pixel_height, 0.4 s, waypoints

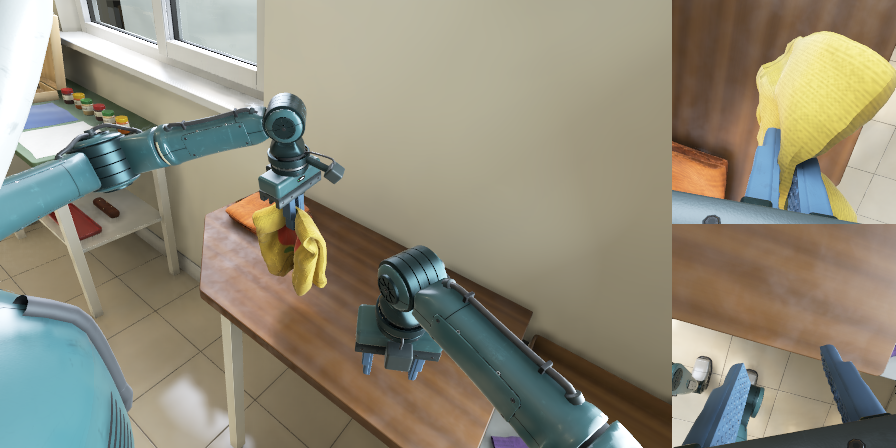R 141 482 343, 10 99 13, 99 -8 -12, 57. L -30 404 593, 11 99 12, -59 16 -79, 8. Base. Camera 614, 7 56 83, 99 -12 0

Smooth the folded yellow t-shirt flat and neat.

R389366132 L294219211500500500499 B500500500
